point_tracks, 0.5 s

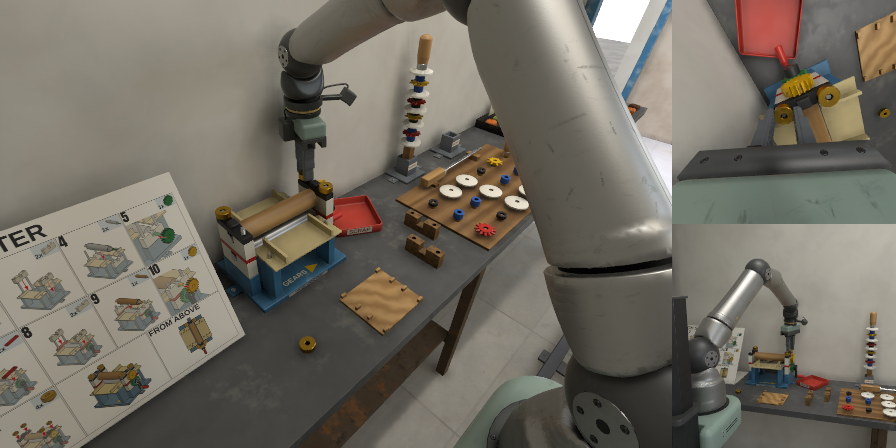R -62 -109 770, -2 78 62, 41 57 -71, 25. Base. Camera 569, 2 -78 -62
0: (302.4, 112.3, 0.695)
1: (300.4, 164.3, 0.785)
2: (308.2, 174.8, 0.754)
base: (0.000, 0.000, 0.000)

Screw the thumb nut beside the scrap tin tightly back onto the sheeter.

0: (302.4, 112.3, 0.695)
1: (299.0, 163.2, 0.789)
2: (309.6, 176.0, 0.750)
